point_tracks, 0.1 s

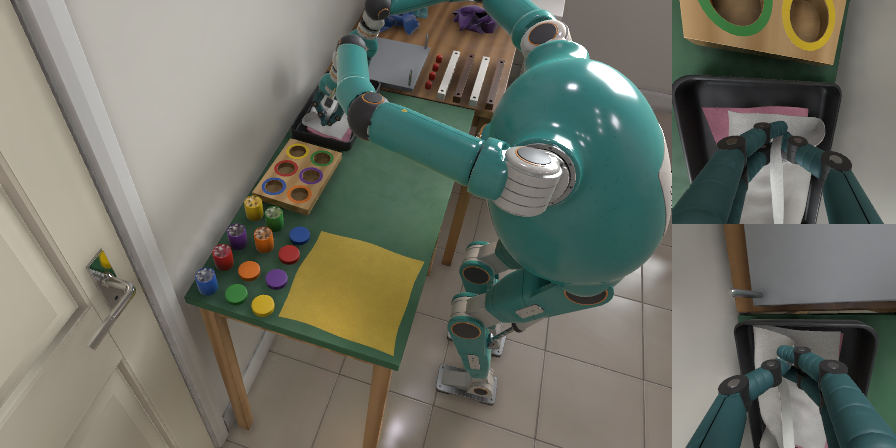R 40 -440 1621, -30 54 78, 90 44 4, 0, tips 0 0 144, 12 1 146, -12 3 146. L -32 -290 1508, -29 54 79, -90 -44 -3, 0, tips 0 0 143, 12 -4 147, -12 -4 147. Base. Camera 1009, 1 -65 -76
0: (362.5, 40.1, 1.527)
1: (345.6, 71.4, 1.620)
2: (351.7, 74.5, 1.621)
3: (0.000, 0.000, 0.144)
4: (0.012, 0.001, 0.146)
5: (-0.012, 0.003, 0.146)
10: (336.3, 84.1, 1.414)
11: (320.1, 115.1, 1.508)
12: (326.6, 118.4, 1.509)
13: (0.000, 0.000, 0.143)
14: (0.012, -0.004, 0.147)
15: (-0.012, -0.004, 0.147)
base: (0.000, 0.000, 0.000)

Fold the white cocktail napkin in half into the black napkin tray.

0: (365.5, 43.2, 1.531)
1: (348.6, 74.3, 1.625)
2: (354.7, 77.4, 1.625)
3: (0.000, 0.029, 0.122)
4: (0.012, -0.023, 0.130)
5: (-0.012, -0.021, 0.131)
10: (339.2, 86.4, 1.416)
11: (322.9, 117.3, 1.510)
12: (329.5, 120.5, 1.511)
13: (0.000, -0.027, 0.124)
14: (0.012, 0.021, 0.132)
15: (-0.012, 0.023, 0.130)
